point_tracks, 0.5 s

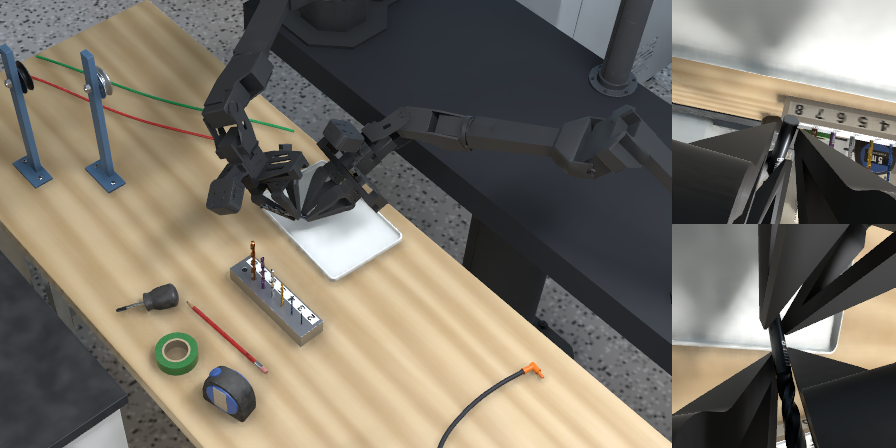R -67 -15 1715, 48 71 51, 79 -9 -61, 7. L -42 -19 1736, -74 67 8, 53 65 -54, 12. Camera 1383, 3 -64 -77
0: (251.2, 155.0, 1.654)
1: (284.9, 214.2, 1.724)
2: (298.3, 212.6, 1.707)
10: (365.6, 158.9, 1.726)
11: (313.5, 217.7, 1.727)
12: (302.7, 204.2, 1.744)

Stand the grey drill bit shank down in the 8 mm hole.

0: (250.7, 154.4, 1.652)
1: (285.0, 214.0, 1.720)
2: (296.2, 212.7, 1.706)
10: (367.3, 161.0, 1.731)
11: (317.0, 221.5, 1.729)
12: (303.8, 205.1, 1.751)
